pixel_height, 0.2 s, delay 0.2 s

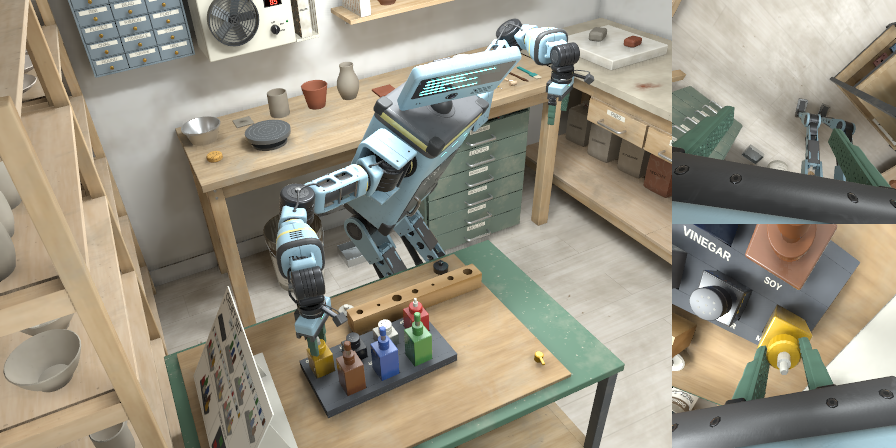R -162 1114 1050, -1 100 0, -38 0 -92, 35. L 660 961 1884, 0 100 0, -60 0 -80, 110. Base. Camera 1238, -6 58 81, 99 10 0

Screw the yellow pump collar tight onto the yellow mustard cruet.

R317345122500606501495 L557113278 B500500500
